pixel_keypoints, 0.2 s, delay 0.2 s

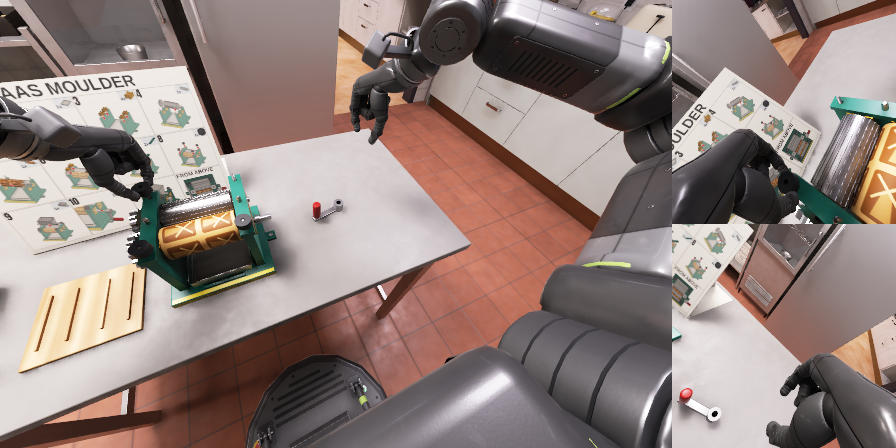R 59 -191 463, -6 60 80, -55 -69 48, 21, tips 15 22 124, 15 72 125, 6 44 74, -10 40 66, -21 39 59. L -343 -64 392, -6 60 79, -12 79 -61, 11, tips 14 -30 124, 15 -65 125, 7 -45 63, -10 -43 56, -22 -42 51. Base. Camera 1264, 6 -60 -80

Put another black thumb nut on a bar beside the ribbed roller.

R539260499533367503523355496t500500501i500500500m500500500r500500500l500500500 L252354523304455526311443509t501487496i502513497m500500500r500500500l500500500
